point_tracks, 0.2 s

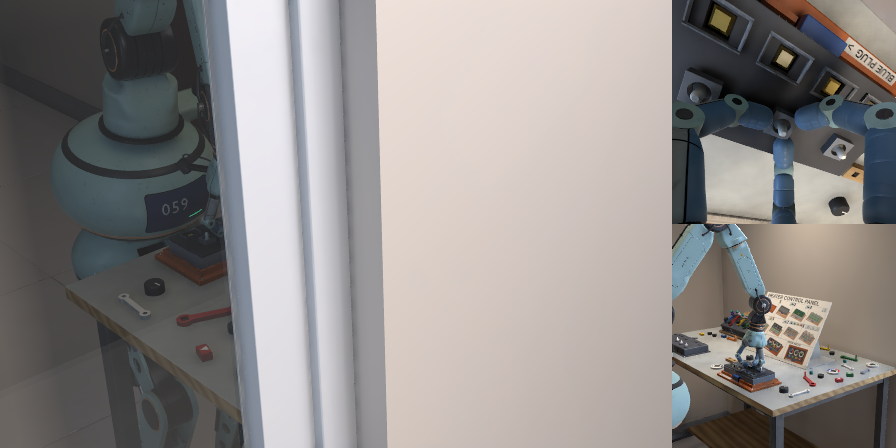R -173 9 1955, 2 82 57, 74 -40 55, 22, tips 0 -19 132, 16 9 131, -18 10 131. Base. Camera 905, -4 -90 -44
0: (231.2, 169.7, 1.886)
1: (226.4, 232.9, 1.943)
2: (245.5, 223.3, 1.966)
3: (0.000, -0.019, 0.132)
4: (0.016, 0.009, 0.131)
5: (-0.018, 0.010, 0.131)
base: (0.000, 0.000, 0.000)

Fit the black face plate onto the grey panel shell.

0: (230.9, 169.7, 1.891)
1: (229.9, 232.5, 1.948)
2: (242.4, 226.6, 1.963)
3: (0.000, -0.017, 0.131)
4: (0.010, 0.008, 0.128)
5: (-0.013, 0.008, 0.129)
